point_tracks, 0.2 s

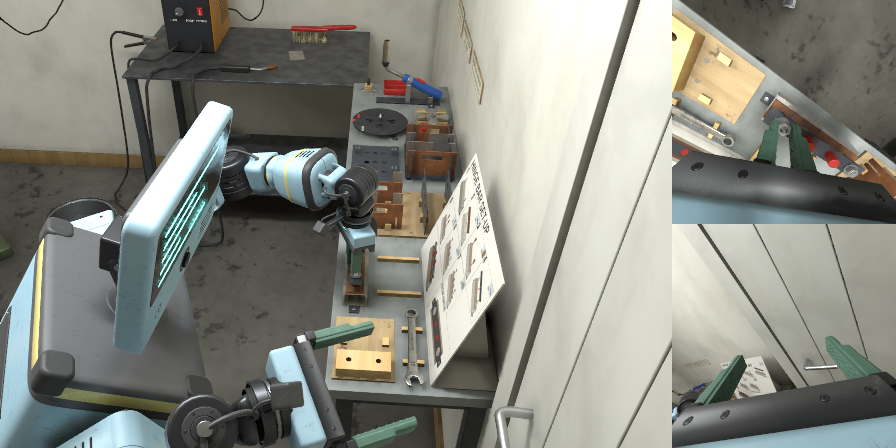R 53 173 703, 92 -18 36, 36 77 -52, 110. L 39 87 1358, -1 79 61, -33 -58 74, 16. Base. Camera 1827, 1 -79 -61
0: (281.7, 404.9, 0.660)
1: (360.2, 325.7, 0.737)
2: (405.5, 429.3, 0.669)
10: (354.5, 219.5, 1.285)
11: (349.9, 257.7, 1.372)
12: (355.6, 268.0, 1.345)
base: (0.000, 0.000, 0.000)

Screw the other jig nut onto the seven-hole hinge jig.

0: (281.7, 404.9, 0.660)
1: (360.2, 325.8, 0.737)
2: (405.5, 429.3, 0.669)
10: (355.9, 218.7, 1.283)
11: (350.6, 260.1, 1.362)
12: (357.5, 264.3, 1.352)
